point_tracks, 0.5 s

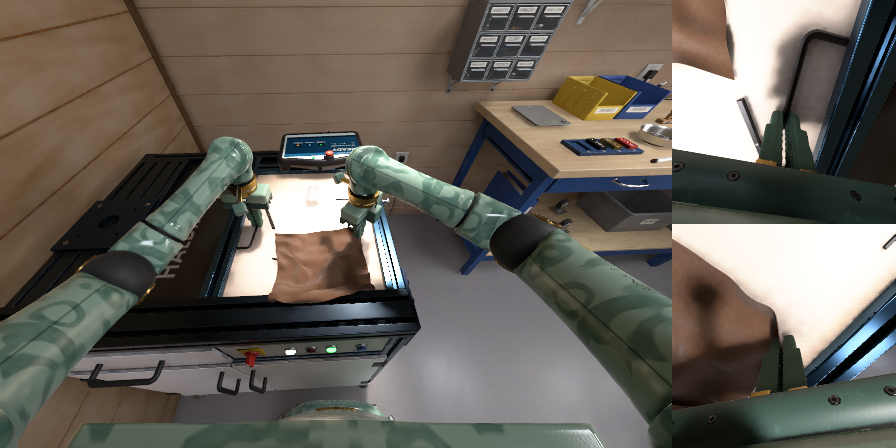R 61 23 601, 0 66 75, 60 -60 53, 2. L -223 -6 633, -1 66 75, -100 -2 1, 5. Base. Head 0 49. Camera 1388, 0 -66 -75
0: (361.7, 198.3, 0.511)
1: (355.4, 234.0, 0.595)
2: (359.8, 228.9, 0.607)
10: (243.2, 187.9, 0.543)
11: (251.6, 220.7, 0.633)
12: (260.6, 220.9, 0.633)
base: (0.000, 0.000, 0.000)
head: (0.000, 0.850)

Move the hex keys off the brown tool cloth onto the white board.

0: (361.7, 198.3, 0.511)
1: (355.1, 234.3, 0.595)
2: (360.1, 228.6, 0.608)
10: (243.3, 188.6, 0.544)
11: (249.9, 221.2, 0.635)
12: (262.3, 221.5, 0.634)
head: (0.002, 0.851)
